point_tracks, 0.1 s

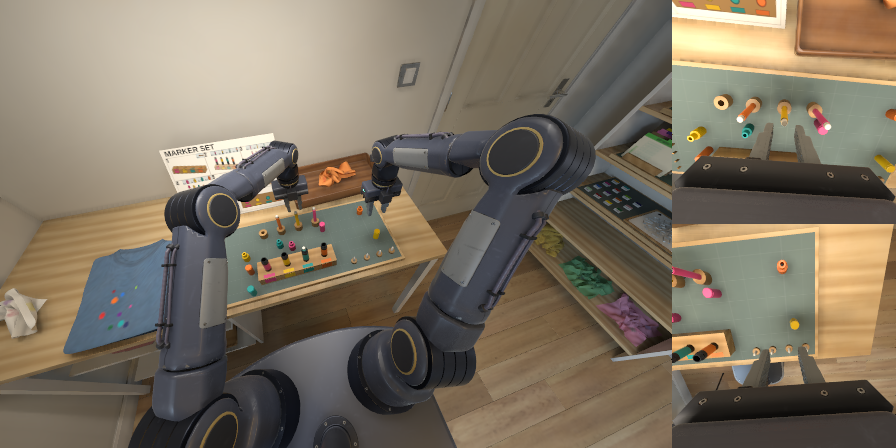R 133 -46 738, 0 61 79, 96 -23 17, 40. L -151 -61 815, 0 62 79, 96 -23 18, 30. Base. Camera 758, 0 -61 -79
0: (381.5, 181.7, 0.643)
1: (367.1, 211.1, 0.733)
2: (383.8, 207.2, 0.743)
10: (287.9, 180.9, 0.720)
11: (300.1, 204.7, 0.819)
12: (286.5, 207.6, 0.810)
base: (0.000, 0.000, 0.000)

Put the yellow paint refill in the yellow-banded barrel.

0: (381.5, 181.7, 0.643)
1: (367.0, 211.1, 0.733)
2: (383.8, 207.2, 0.743)
10: (288.0, 181.5, 0.723)
11: (300.1, 205.0, 0.822)
12: (286.6, 207.9, 0.813)
